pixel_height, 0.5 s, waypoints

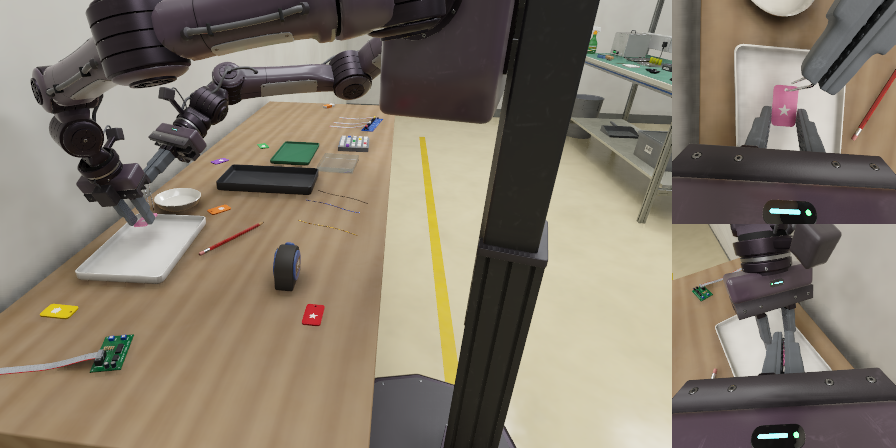R -376 327 840, -47 51 -72, -84 0 54, 2. L -390 402 797, 20 92 33, 98 -16 -14, 30. Base. Camera 456, 0 46 89, 100 -1 0

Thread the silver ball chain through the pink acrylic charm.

R148174129500500500504 L138214061500500500498 B500500500
